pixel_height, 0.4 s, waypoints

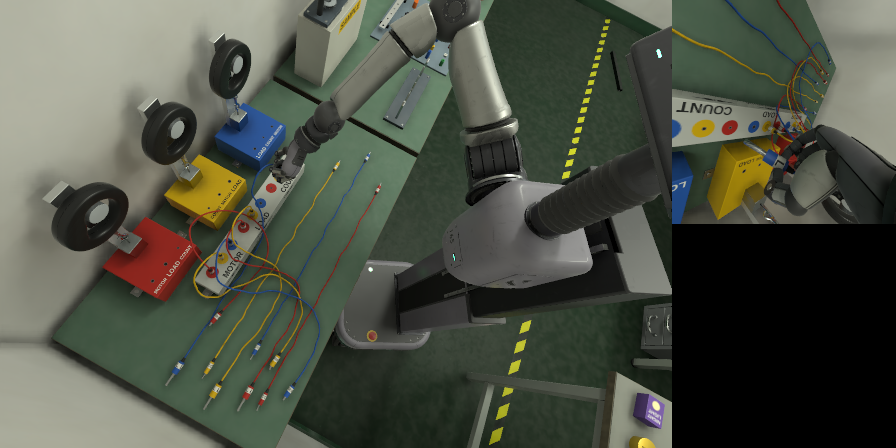R -38 721 426, -72 65 26, -4 33 -94, 5, tips 15 26 90, 16 49 91, 5 37 54, -8 36 48. Base. Camera 891, 16 92 36, 99 -17 0

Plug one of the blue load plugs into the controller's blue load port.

R263174167472500533495t500503499i500496499m500500500r500500499
